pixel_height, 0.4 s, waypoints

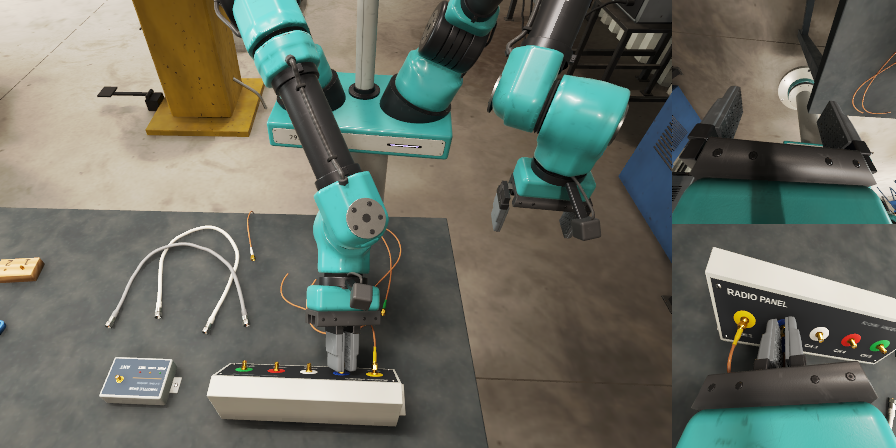R 2 568 258, -3 58 -82, -92 -33 -20, 7. L 299 484 444, 0 100 0, -99 0 14, 94. Camera 633, -1 74 67, 100 1 0

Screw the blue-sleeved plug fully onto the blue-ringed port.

R341359065497556421493
